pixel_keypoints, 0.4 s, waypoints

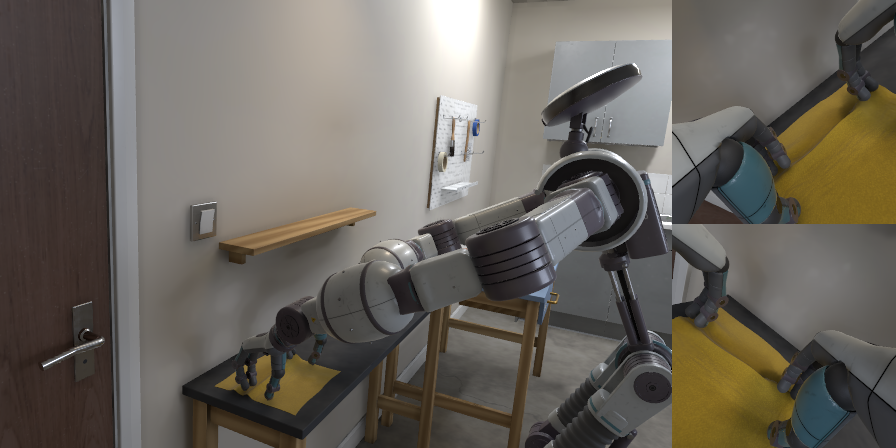R -92 348 1359, -16 96 21, -94 -21 26, 40, tips 21 28 153, 30 88 155, 6 89 154. L -178 377 1190, -13 96 25, 78 26 -57, 41, tips 21 -27 153, 30 -88 154, 5 -88 154. Base. Camera 1437, 6 -98 -19

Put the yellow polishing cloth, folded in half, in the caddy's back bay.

R470636502476702501452691503t500500500i500500500m500500500 L427674502432753501412734504t500500500i500499500m500500500 B500500500
